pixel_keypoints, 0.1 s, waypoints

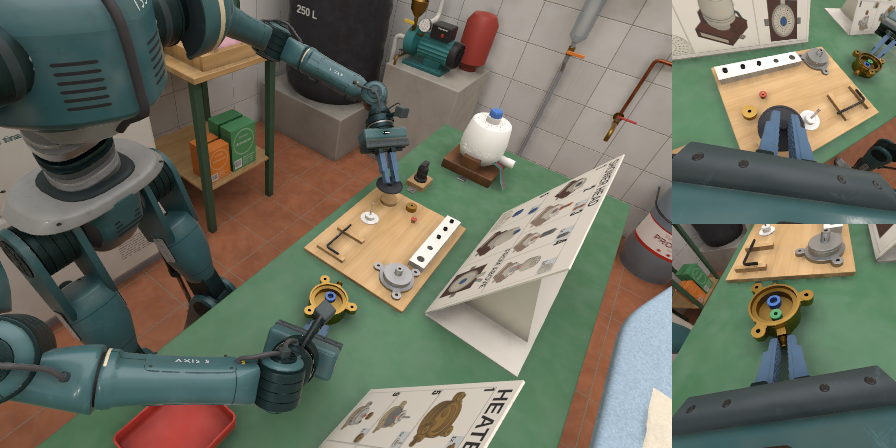R -32 189 724, 20 -6 98, 93 32 -17, 11. L 131 -108 971, 17 98 -12, -95 13 -30, 13. Base. Camera 652, 12 -72 -68

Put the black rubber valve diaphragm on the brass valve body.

R461693500476654498486659501 L544360472546434473556433470 B500499500
